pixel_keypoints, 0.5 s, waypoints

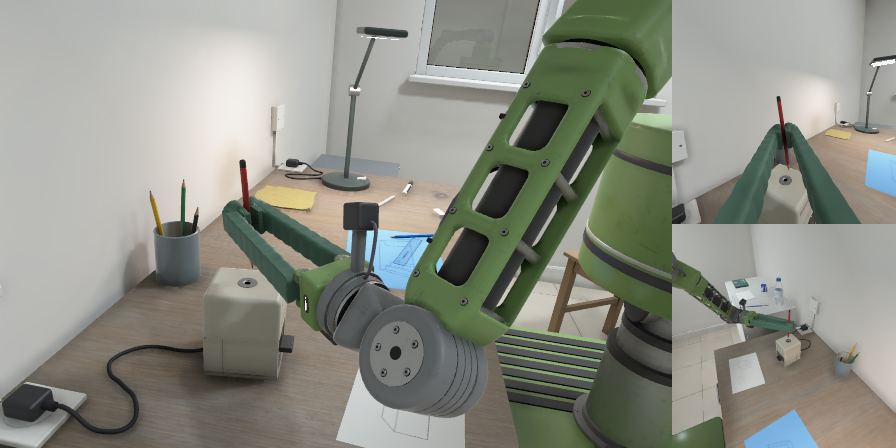R -113 -8 602, -57 -36 74, 82 -24 51, 2. Camera 438, 8 -93 -37

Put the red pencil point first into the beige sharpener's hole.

R456552500404497504417494501
